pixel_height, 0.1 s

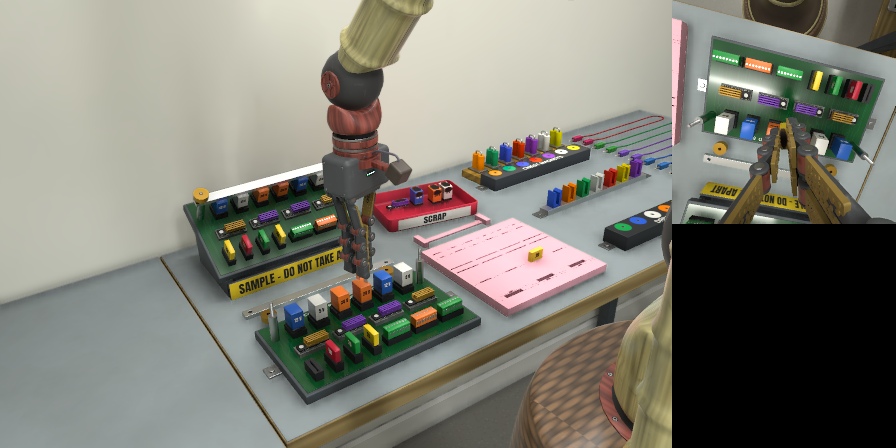R 10 472 788, 0 100 -2, -69 -1 -72, 7. Base. Camera 589, -3 46 89, 100 6 0

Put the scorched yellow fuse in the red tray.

R378242117501480499493 B500500500
